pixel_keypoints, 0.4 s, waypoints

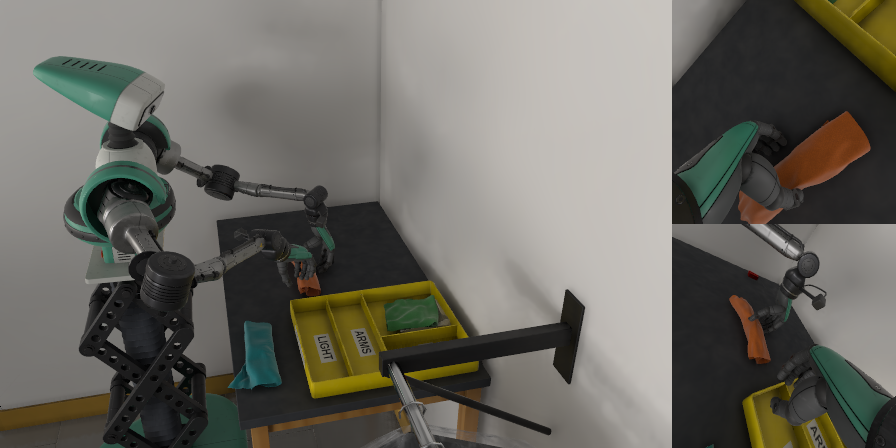R -114 148 1736, 7 84 54, 55 -49 68, 26, tips 15 26 124, 21 68 125, 4 67 125, -13 68 122, -28 69 109. L -79 123 1978, -55 78 30, -82 -42 -39, 68, tips 15 -5 124, 21 -88 125, 4 -88 125, -12 -87 122, -27 -90 109. Base. Camera 1069, -3 -88 -47

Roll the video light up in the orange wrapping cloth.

R453525500451587498463571502t499499500i500500500m500501501r500500500l500500500 L498504496466541497487557495t500500500i500501500m500500500r500499500l500500500 B500500500
